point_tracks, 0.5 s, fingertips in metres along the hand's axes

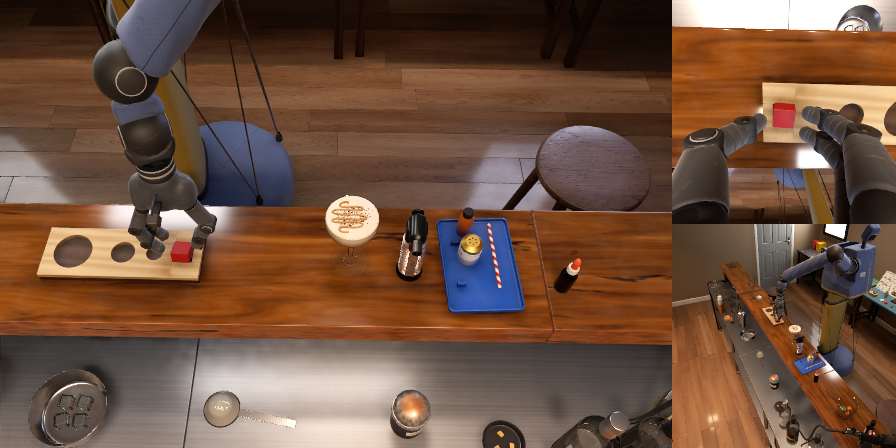R -289 28 1135, -1 63 77, -100 -5 3, 44, tips 0 -34 177, 15 33 179, -15 32 178. Base. Camera 1308, 0 -54 -84
0: (163.6, 194.1, 1.042)
1: (194.1, 239.1, 1.134)
2: (159.4, 237.2, 1.135)
3 thumb: (0.000, -0.034, 0.177)
4 index: (0.015, 0.033, 0.179)
5 middle: (-0.015, 0.032, 0.178)
base: (0.000, 0.000, 0.000)

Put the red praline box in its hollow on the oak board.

0: (168.7, 189.1, 1.071)
1: (195.6, 241.3, 1.149)
2: (161.6, 239.4, 1.151)
4 index: (0.015, 0.032, 0.179)
